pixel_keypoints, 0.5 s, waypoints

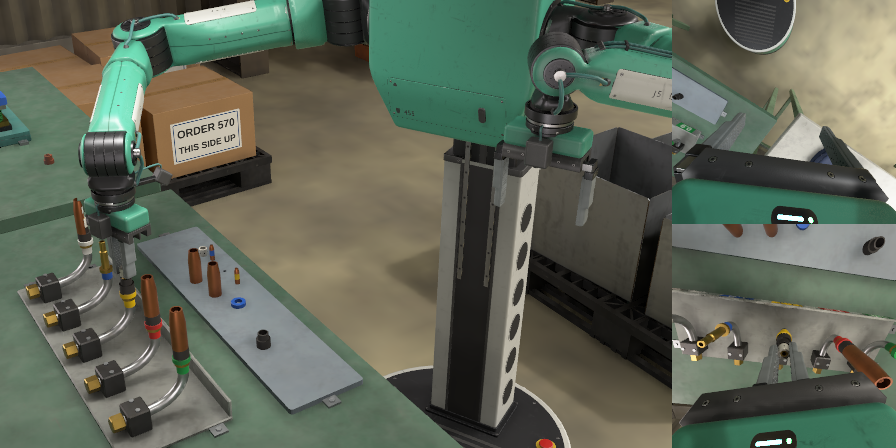R -357 74 1439, 1 88 47, 78 29 -56, 16. L 291 -26 1217, 1 88 47, 85 24 -46, 110. Base. Camera 884, -1 -88 -47

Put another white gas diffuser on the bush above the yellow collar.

R281472501281560503298573499 L710354500 B500500500
